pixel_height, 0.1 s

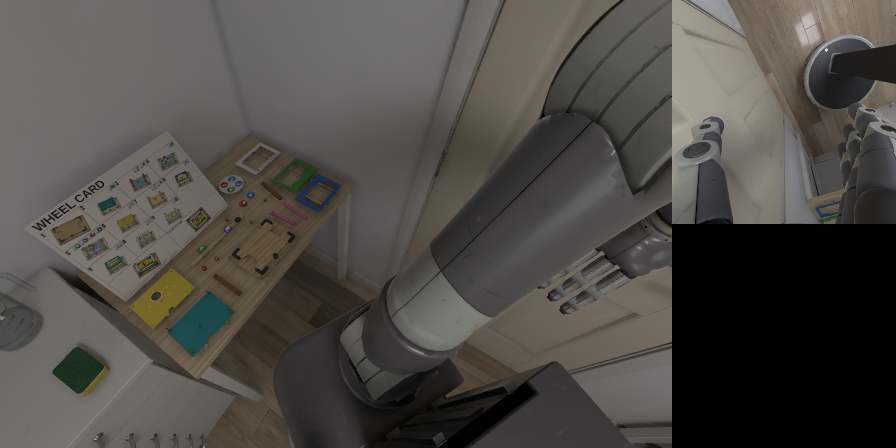R 521 588 277, 0 100 0, -88 0 -48, 152, tips 0 -92 176, 30 90 178, 0 90 178, -30 90 178. Base. Head -28 56. Camera 868, 0 82 57, 100 0 0

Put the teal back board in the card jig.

R585272280500500500500 B508500490
